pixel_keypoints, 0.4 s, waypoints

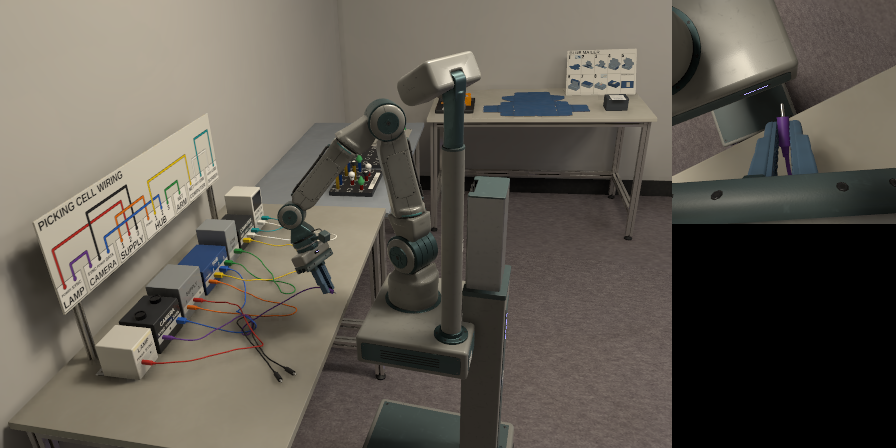R -24 175 1591, 42 89 15, -59 40 -70, 11. Base. Camera 980, -8 -90 -44

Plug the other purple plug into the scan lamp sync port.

R468498452483563437476566446 B500500500
